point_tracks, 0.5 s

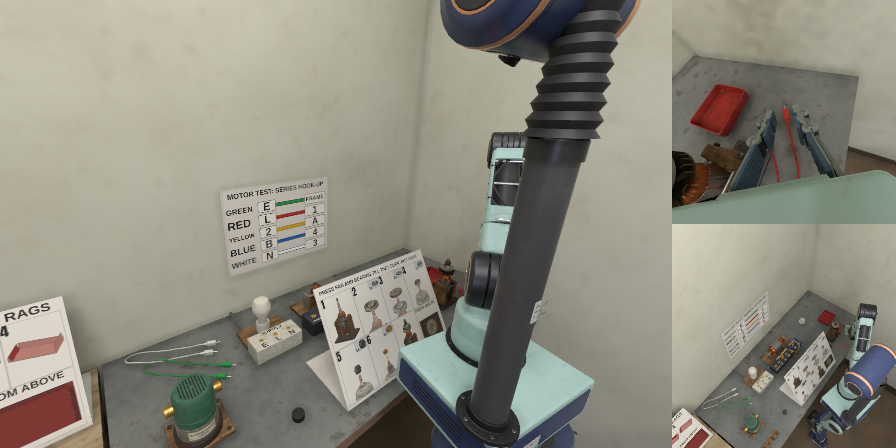R 539 228 1167, 24 39 89, 94 12 -31, 29. Base. Camera 671, 2 -94 -34
0: (478.9, 274.4, 1.060)
1: (466.5, 280.4, 1.175)
2: (480.2, 282.7, 1.159)
base: (0.000, 0.000, 0.000)

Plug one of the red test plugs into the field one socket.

0: (475.7, 282.2, 1.096)
1: (464.1, 287.1, 1.211)
2: (477.3, 289.5, 1.195)
